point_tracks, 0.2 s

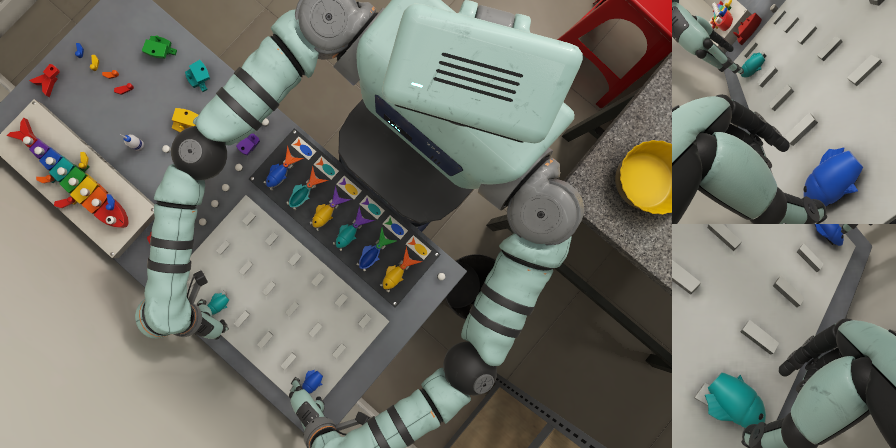R -271 197 964, -21 -15 97, 61 76 25, 32, tips 12 8 104, 13 70 105, 6 37 62. L -61 362 949, 1 7 100, 76 64 -5, 32, tips 13 -9 105, 13 -70 106, 5 -37 62. Base. Camera 1838, 0 -9 -100
0: (208.0, 333.7, 0.848)
1: (204.0, 303.8, 0.958)
2: (220.0, 320.7, 0.971)
3: (0.012, 0.008, 0.104)
4: (0.013, 0.070, 0.105)
5: (0.006, 0.037, 0.062)
10: (302.3, 409.9, 0.829)
11: (315.9, 398.0, 0.948)
12: (297.5, 382.1, 0.950)
13: (0.013, -0.009, 0.105)
14: (0.013, -0.070, 0.106)
15: (0.005, -0.037, 0.062)
base: (0.000, 0.000, 0.000)

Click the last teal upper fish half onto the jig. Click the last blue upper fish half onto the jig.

0: (208.7, 335.0, 0.855)
1: (203.8, 305.2, 0.964)
2: (219.8, 321.9, 0.977)
3: (0.013, 0.008, 0.105)
10: (301.9, 410.6, 0.836)
11: (315.6, 399.4, 0.954)
12: (297.4, 383.5, 0.957)
14: (0.013, -0.071, 0.106)
15: (0.005, -0.037, 0.061)
